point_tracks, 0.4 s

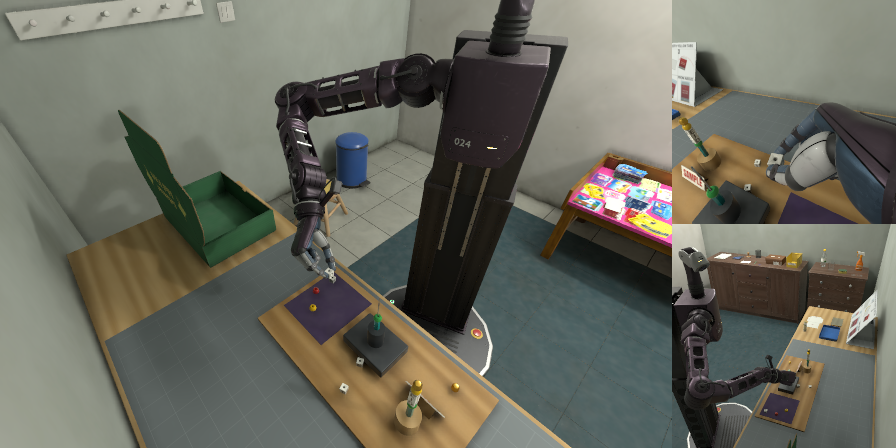R -19 95 682, 56 83 9, -66 50 -56, 4, tips 12 26 105, 14 48 106, 6 38 54, -9 34 49, -18 34 44. Base. Camera 727, -2 -76 -65
0: (292.0, 220.9, 0.671)
1: (329.5, 266.3, 0.689)
2: (321.5, 273.2, 0.676)
3: (0.012, 0.026, 0.105)
4: (0.014, 0.048, 0.106)
5: (0.006, 0.038, 0.054)
6: (-0.009, 0.034, 0.049)
7: (-0.018, 0.034, 0.044)
base: (0.000, 0.000, 0.000)

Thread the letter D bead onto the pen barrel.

0: (333.9, 225.5, 0.654)
1: (367.9, 275.7, 0.664)
2: (360.8, 281.2, 0.654)
3: (0.014, 0.035, 0.102)
4: (0.015, 0.039, 0.103)
6: (-0.009, 0.035, 0.048)
7: (-0.017, 0.034, 0.044)
